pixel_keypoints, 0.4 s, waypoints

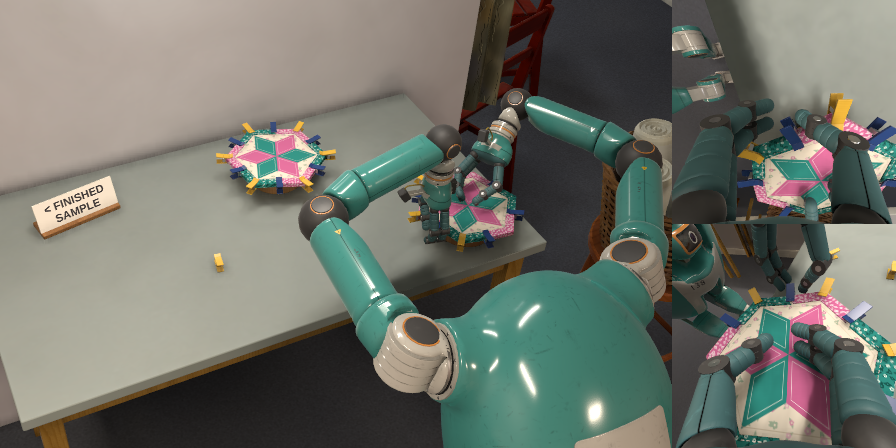R 292 -62 2013, -48 87 -14, -78 -34 52, 21, tips 0 -20 145, 12 16 147, -12 18 147. L 199 15 1960, -5 74 67, -27 -65 71, 23, tips 0 21 145, 12 -19 146, -12 -19 146. Base. Camera 2182, 5 -74 -67

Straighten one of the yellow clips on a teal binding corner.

R656386500640462499622451501t500500501i500502500m500500500 L594447485583500487594522487t500502500i500497500m500496500 B500500500
